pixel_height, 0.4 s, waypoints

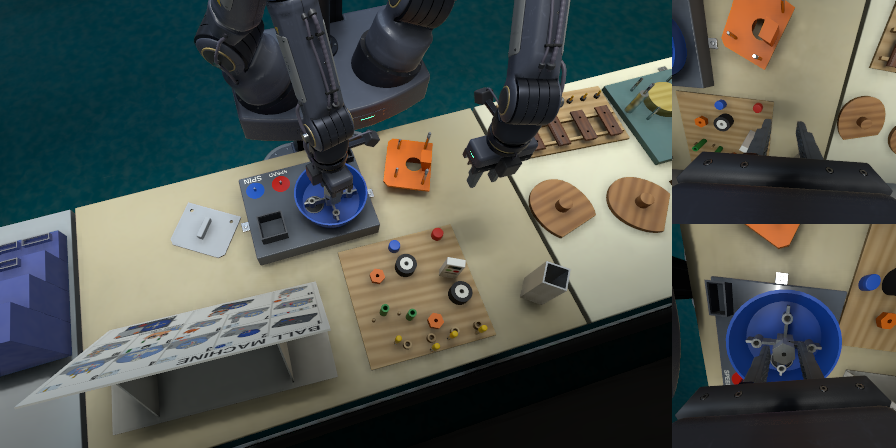R -16 816 451, 0 100 0, 47 0 -89, 39. L 286 730 431, 0 100 0, 96 0 29, 35. Base. Camera 913, 0 91 41, 100 0 0

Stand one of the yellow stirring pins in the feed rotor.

R329189097500496500501 L482177183500499500500 B500501500
